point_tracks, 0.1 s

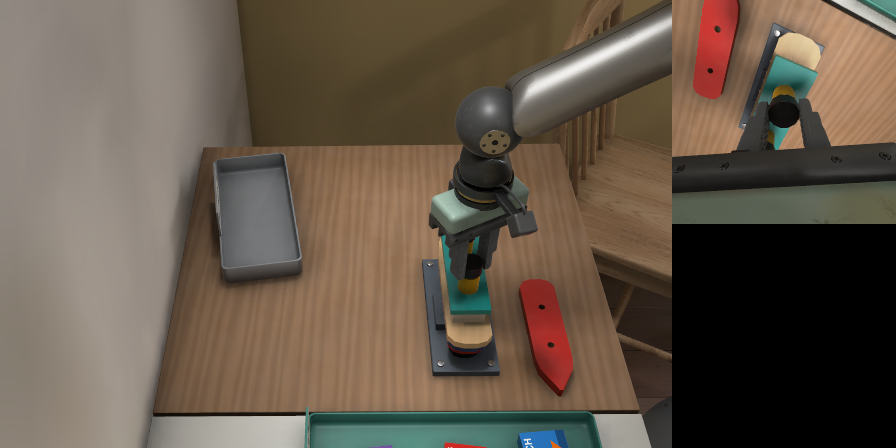R 173 50 1070, 1 72 69, -89 33 -32, 30. Base. Camera 929, -2 -72 -69
0: (480.0, 191.7, 0.987)
1: (486.2, 255.4, 1.078)
2: (453.8, 268.7, 1.062)
base: (0.000, 0.000, 0.000)

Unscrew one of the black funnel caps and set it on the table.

0: (480.0, 191.7, 0.987)
1: (473.6, 257.3, 1.076)
2: (466.6, 266.8, 1.064)
